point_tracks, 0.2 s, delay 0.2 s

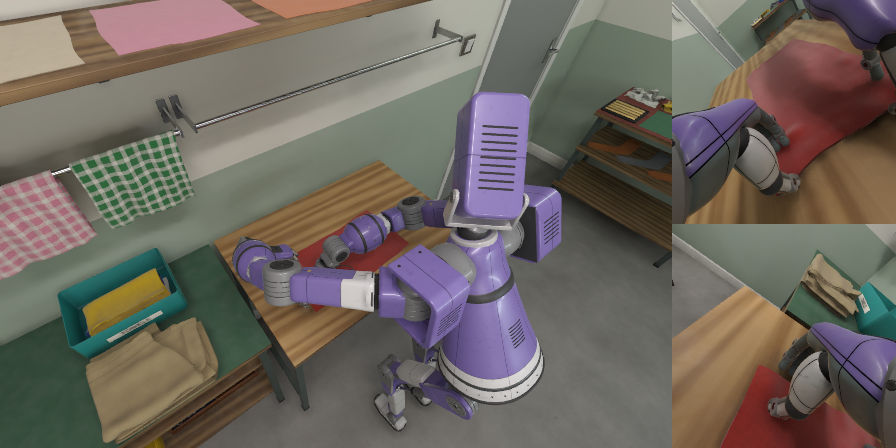R -78 263 1138, -1 66 75, -81 43 -39, 41, tips 15 19 124, 21 75 125, 4 75 125, -13 76 122. L -183 164 1220, 3 63 78, -81 47 -35, 41, tips 15 -19 124, 21 -75 125, 4 -75 126, -13 -75 122. Base. Camera 1052, 2 -66 -75
0: (310.9, 280.7, 1.047)
1: (319.7, 294.3, 1.150)
2: (304.9, 303.5, 1.126)
3: (0.015, 0.019, 0.124)
4: (0.021, 0.075, 0.125)
5: (0.004, 0.075, 0.125)
6: (-0.013, 0.076, 0.122)
10: (280.4, 248.9, 1.126)
11: (278.4, 271.5, 1.209)
12: (292.6, 263.0, 1.230)
13: (0.015, -0.019, 0.124)
14: (0.021, -0.075, 0.125)
15: (0.004, -0.075, 0.126)
16: (-0.013, -0.075, 0.122)
base: (0.000, 0.000, 0.000)

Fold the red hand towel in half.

0: (311.0, 281.4, 1.051)
1: (319.7, 294.9, 1.153)
2: (305.0, 304.1, 1.130)
10: (280.6, 249.7, 1.130)
11: (278.6, 272.1, 1.213)
12: (292.7, 263.6, 1.234)
15: (0.004, -0.074, 0.125)
